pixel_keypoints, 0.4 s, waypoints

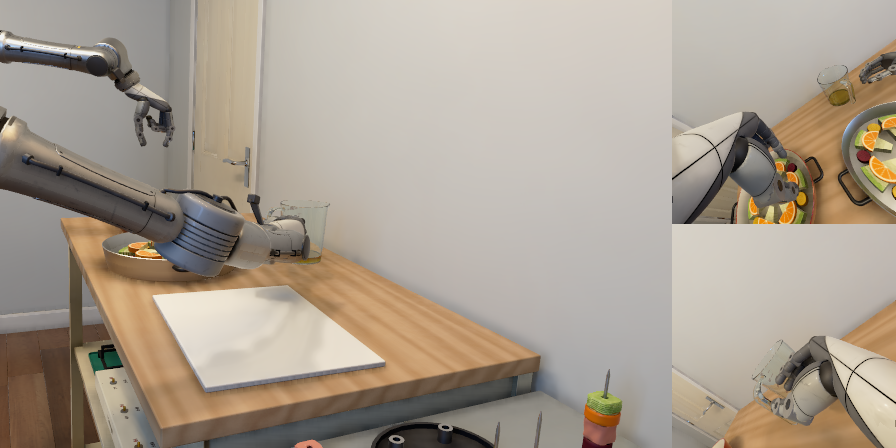R -140 -4 1421, -40 -13 91, 91 -1 41, 20, tips 16 32 134, 25 69 135, 6 69 135, -11 69 131. L -469 -215 1571, -6 98 18, -87 4 -50, 24, tips 14 -23 134, 16 -79 136, 7 -47 80, -11 -43 71. Base. Camera 385, 7 -98 -19

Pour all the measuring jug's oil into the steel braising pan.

R457517503434505503447505501t500500500i500500500m500501500r500499500 L320304500311375500328375500t500500500i500500500m500500500r500500500 B500500500
